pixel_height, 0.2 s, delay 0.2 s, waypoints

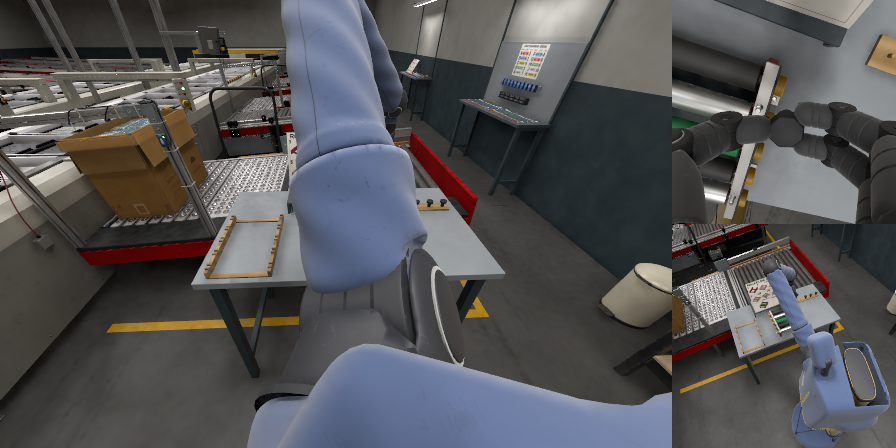R 170 498 877, 1 100 1, 95 -1 30, 17, tips 0 -21 157, 15 18 160, -15 19 160. Base. Head -74 37. Camera 654, 0 60 80, 100 0 0

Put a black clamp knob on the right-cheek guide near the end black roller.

R371200126499477501486t500515492i500486493m500485493 B500500500 E504501
